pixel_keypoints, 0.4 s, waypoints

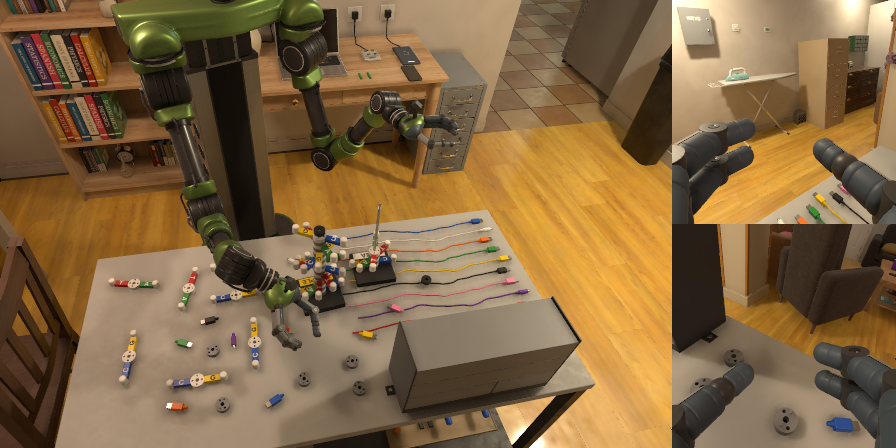R -71 263 1032, 51 83 -23, -73 27 -63, 44, tips 0 -31 145, 12 30 146, -12 30 146. L 332 -255 1288, 92 31 -24, -39 75 -54, 43, tips 0 31 145, 12 -30 146, -12 -30 146. Base. Camera 1837, 2 -70 -72

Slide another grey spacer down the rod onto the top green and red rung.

R489624557524672576511692578t500499500i500500500m500500500 L573352500610379498615357502t500500500i500500500m500501500 B500500500
